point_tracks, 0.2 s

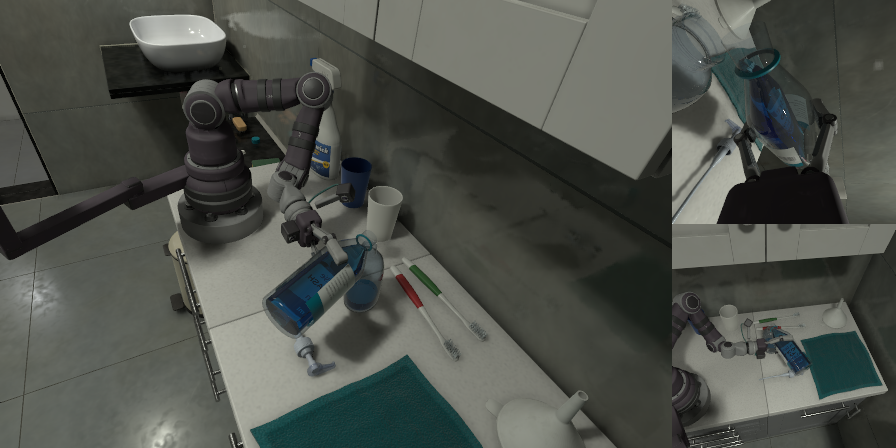R 0 68 551, 48 69 -55, 11 -67 -74, 64. Camera 542, 7 -77 -63
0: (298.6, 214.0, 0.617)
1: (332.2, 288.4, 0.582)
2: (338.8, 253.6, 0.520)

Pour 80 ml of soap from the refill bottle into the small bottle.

0: (298.9, 212.9, 0.616)
1: (332.5, 283.8, 0.573)
2: (338.7, 255.3, 0.525)
